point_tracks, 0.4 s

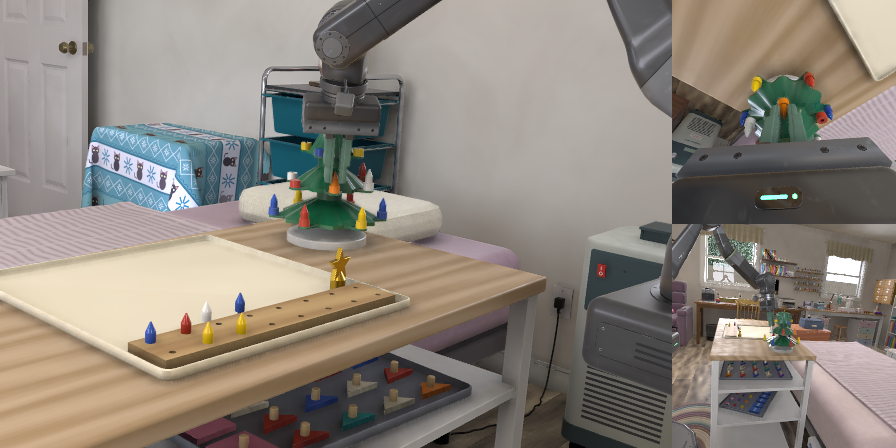R -1 -76 1395, -8 89 46, -99 -3 -12, 10. Base. Camera 1158, 6 -97 -22
0: (341.2, 98.2, 1.340)
1: (344.1, 173.3, 1.397)
2: (324.5, 172.5, 1.393)
base: (0.000, 0.000, 0.000)

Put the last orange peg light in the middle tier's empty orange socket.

0: (341.2, 98.0, 1.340)
1: (348.0, 173.3, 1.397)
2: (320.6, 172.2, 1.392)
